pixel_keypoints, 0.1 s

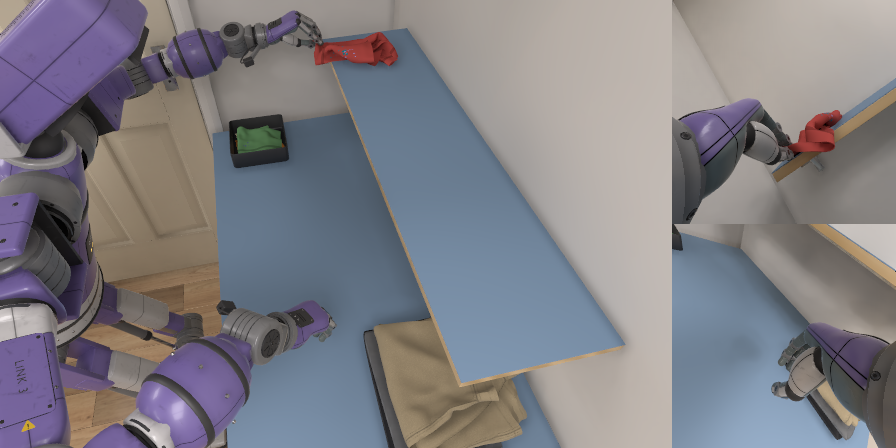R -61 215 840, -3 60 80, 74 -53 42, 28, tips 15 25 124, 21 68 125, 4 68 125, -12 69 122. L -50 -497 1186, 85 22 49, -52 57 64, 0, tips 15 -40 125, 22 -51 126, 5 -47 126, -12 -47 122. Base. Camera 1700, -3 -65 -76

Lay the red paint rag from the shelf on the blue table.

R465623500459675501476654498t500500500i500499500m500500500r500500500 L439185488477224486481215486t501482493i498510496m500505497r500500500 B500500500
